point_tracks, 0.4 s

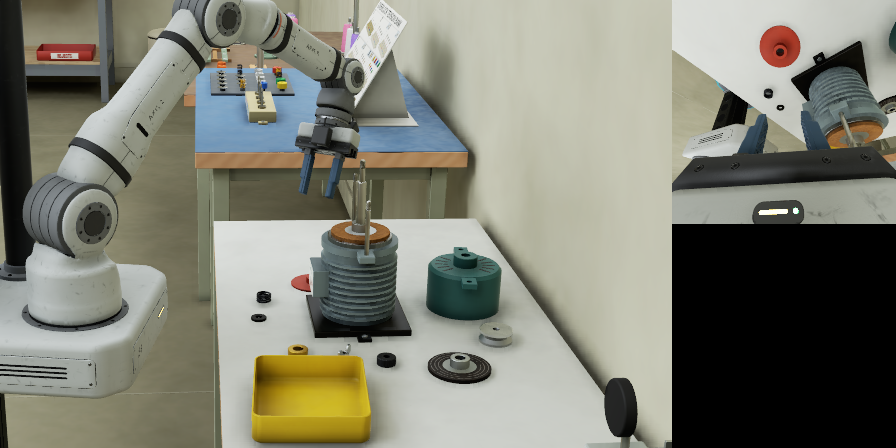R -36 -65 2108, -21 97 -13, 92 16 -36, 43. Base. Camera 1531, 3 -95 -32
0: (329.7, 127.6, 2.123)
1: (300.8, 186.3, 2.120)
2: (331.5, 191.1, 2.097)
base: (0.000, 0.000, 0.000)

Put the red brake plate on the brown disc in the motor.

0: (316.0, 178.7, 2.161)
1: (297.4, 239.8, 2.143)
2: (330.4, 240.8, 2.142)
